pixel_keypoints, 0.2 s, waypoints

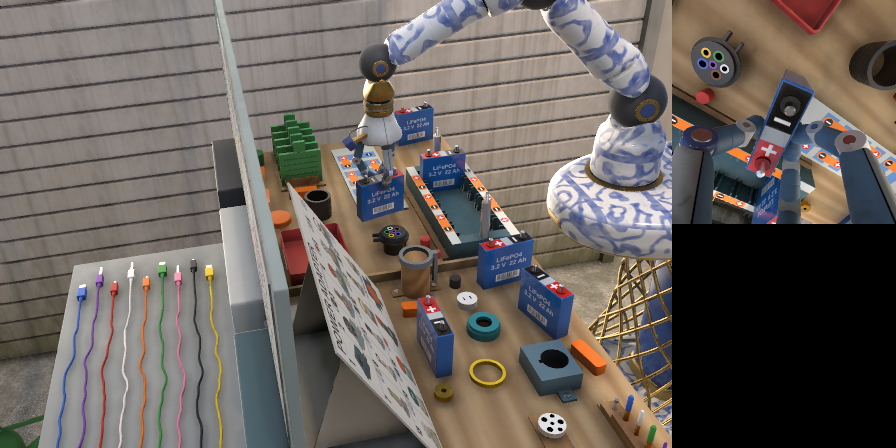R 93 -98 1477, 5 84 54, -29 -51 81, 18, tips 0 -29 146, 11 8 142, 1 9 144. Base. Camera 838, -5 -84 -54

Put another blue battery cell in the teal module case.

R557319498560403501556395493t500530486i479486484m522477477 B500500500
